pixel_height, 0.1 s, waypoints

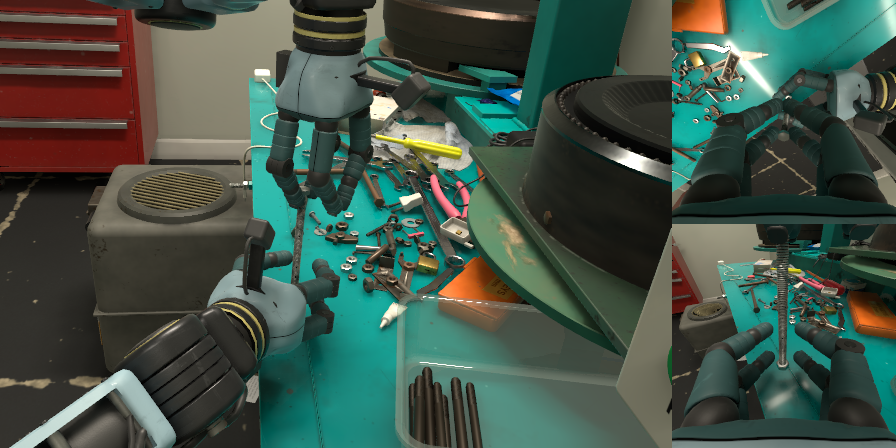R -17 351 536, 32 22 92, 94 0 -33, 21, tips 19 -19 131, 19 19 131, -19 19 131, -19 -19 132. L 1 249 528, 0 100 0, -53 0 -85, 0, tips 19 5 131, 19 -8 131, -19 -12 132, -19 12 132. Camera 398, 3 47 88, 100 -6 0

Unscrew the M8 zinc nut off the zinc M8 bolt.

R298279047500500501499t500501501i500500500m500500500r500500500 L319193149500500500501t500498499i500504498m500508497r500492497
